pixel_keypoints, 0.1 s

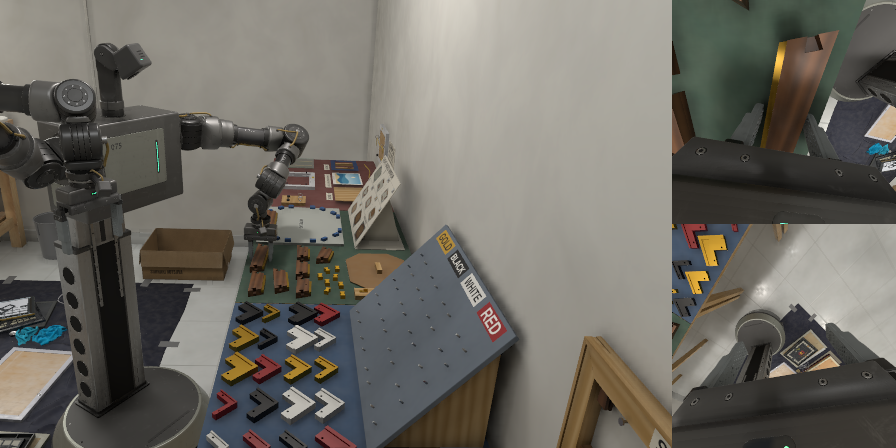R -511 31 1136, -5 93 37, -52 29 -80, 110. L -267 117 1917, -5 93 37, -100 -5 0, 56. Base. Camera 1643, 5 -93 -37

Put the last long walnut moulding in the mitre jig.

R252439500 L424501500416547500433548500 B500500500
